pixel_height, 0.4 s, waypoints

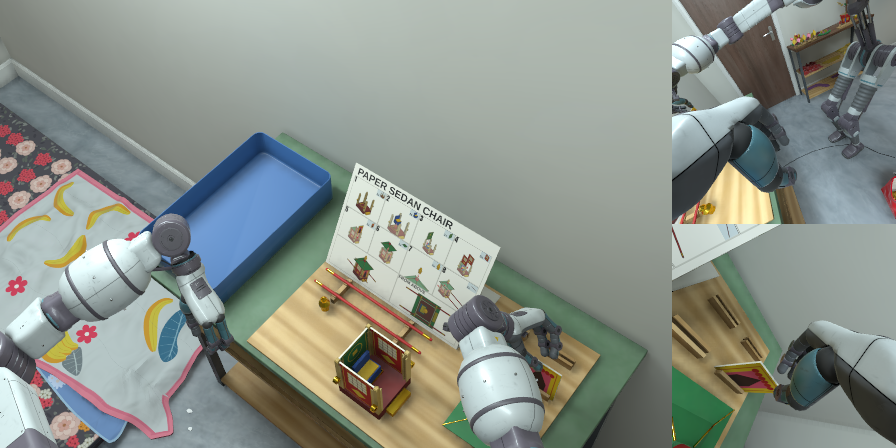R 323 1600 807, 43 82 -38, 65 1 76, 20, tips 21 38 153, 30 79 154, 6 78 154. L -414 1545 857, -12 98 -17, -72 4 70, 40, tips 22 -28 153, 30 -88 154, 6 -88 155. Base. Camera 1761, -6 80 60, 100 8 0

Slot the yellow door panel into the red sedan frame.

R540362135500500500499t500501500m500499500 L204337215t500500500i500501500m500501500 B500500500
